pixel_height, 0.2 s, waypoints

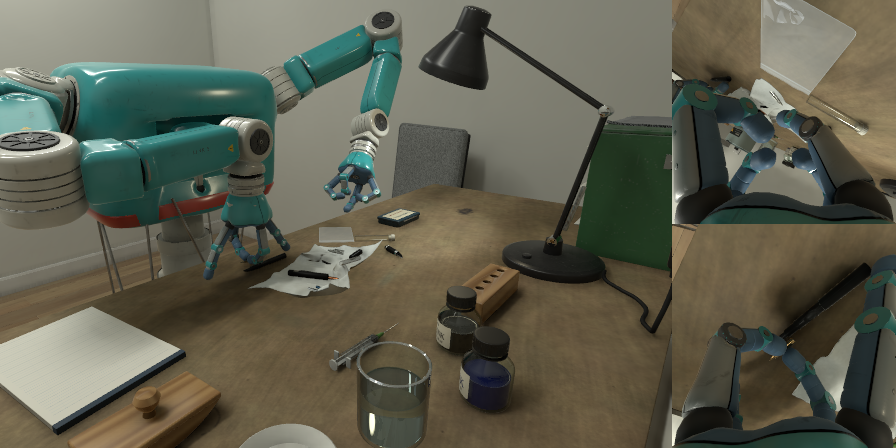R -156 294 701, -4 100 2, 74 4 -67, 1, tips 0 -7 111, 87 0 116, 0 8 111, -80 0 120. L 23 250 896, -26 74 -61, 30 67 68, 6, tips 0 0 123, 20 0 91, 0 -19 91, -19 0 91. Camera 315, 0 31 95, 100 1 0

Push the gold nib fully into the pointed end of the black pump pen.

R249261018500501501499t500503497i500500500m500495496r500500500 L346206065500500500501t500501501i500500500m500499500r500500500
